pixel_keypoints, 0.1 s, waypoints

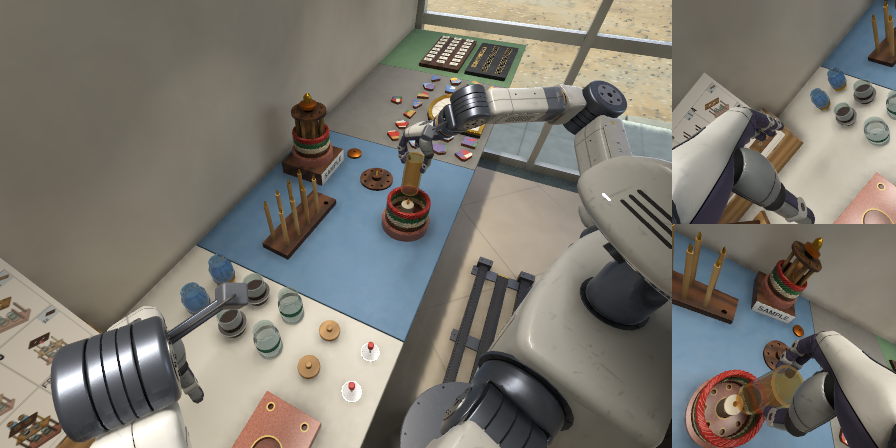R 203 -160 911, 2 67 74, -63 -57 53, 43, tips 15 16 124, 23 73 125, 6 73 125, -10 43 56, -22 42 50. L -216 182 468, 3 67 74, 68 53 -51, 96, tips 15 12 123, 21 -106 124, 4 -106 125, -13 -107 122, -28 -104 102. Base. Camera 792, -3 -67 -74

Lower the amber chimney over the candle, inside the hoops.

R581358501582425505569412497t501512498i499494499m499493498r500500500l501499501 L298636500 B500499500
